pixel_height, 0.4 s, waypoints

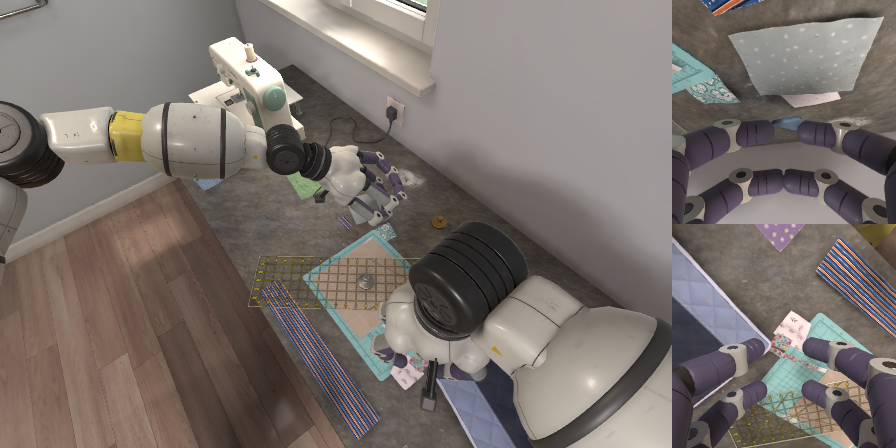R 108 649 182, 1 100 7, -96 -1 28, 45, tips 29 -35 234, 29 35 235, -29 35 235, -29 -35 235. L 104 702 605, 76 64 11, -14 -1 99, 22, tips 29 26 211, 29 -22 211, -29 -11 207, -29 11 207. Camera 758, -7 80 59, 100 8 0

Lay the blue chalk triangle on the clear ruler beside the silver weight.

R425351110497500499501t500500500i500500500m500500500r500500500 L397223057499516501486t500494496i500510494m500502499r500498499
